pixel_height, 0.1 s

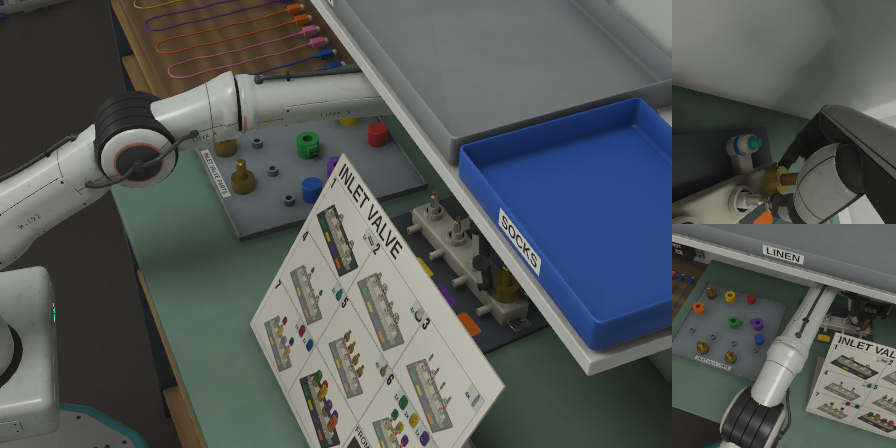R 211 1069 1040, -16 90 -40, 91 -2 -41, 20, tips 15 37 177, 21 91 178, 9 64 89, -14 61 80, -32 59 72. Base. Camera 1130, -2 68 74, 100 3 0

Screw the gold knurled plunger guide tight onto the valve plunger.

R507280062500477500502t501498500i500501500m500500500r499500501l501500500 B500500500
